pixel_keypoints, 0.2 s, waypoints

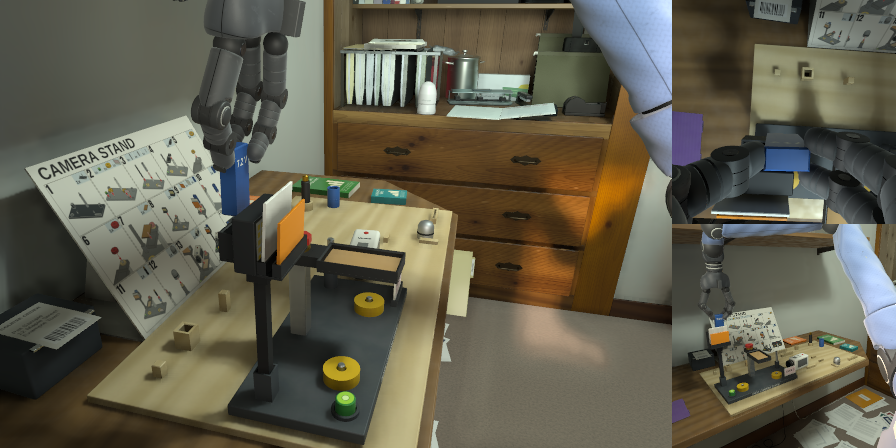R -107 -83 518, -21 87 45, 27 -40 88, 25, tips 0 -24 176, 15 25 178, -15 23 178. Base. Camera 461, 0 -92 -39

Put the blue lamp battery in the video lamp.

R403204459383395474395383451t500523490i500482493m500482493 B500500500
